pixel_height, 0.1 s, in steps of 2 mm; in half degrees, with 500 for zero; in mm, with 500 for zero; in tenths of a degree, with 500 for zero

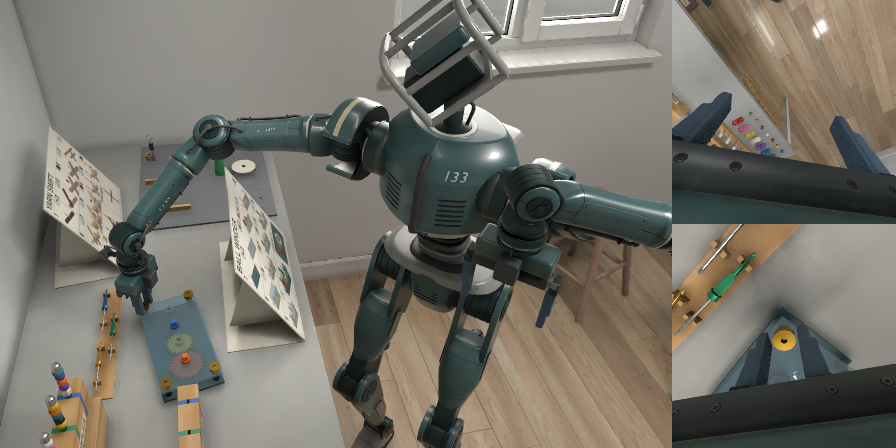R -446 1092 1034, 0 100 0, 24 0 97, 30. L 269 683 660, 0 100 0, 84 0 -54, 110. Base. Camera 1932, 1 63 78, 100 -2 0

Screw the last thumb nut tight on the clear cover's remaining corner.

R143303420500442501500 L502301624
